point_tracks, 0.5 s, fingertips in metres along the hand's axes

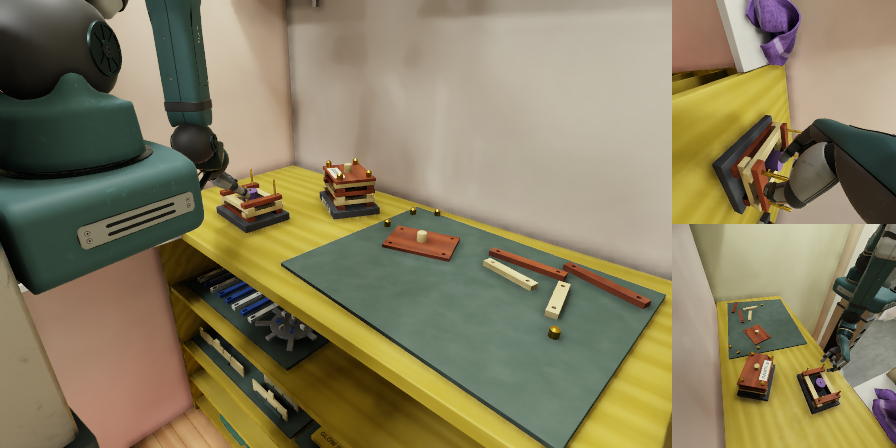R -225 -76 939, 54 45 71, -65 -31 69, 20, tips 15 23 125, 15 71 125, 6 43 74. Base. Camera 424, -1 -91 -42
0: (200.1, 162.4, 0.854)
1: (243.8, 193.1, 0.926)
2: (235.8, 188.9, 0.953)
3 thumb: (0.015, 0.023, 0.125)
4 index: (0.015, 0.071, 0.125)
5 middle: (0.006, 0.043, 0.074)
base: (0.000, 0.000, 0.000)

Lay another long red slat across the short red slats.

0: (218.4, 140.1, 0.821)
1: (262.2, 177.6, 0.880)
2: (255.1, 172.5, 0.913)
3 thumb: (0.015, 0.021, 0.125)
4 index: (0.015, 0.073, 0.125)
5 middle: (0.006, 0.044, 0.074)
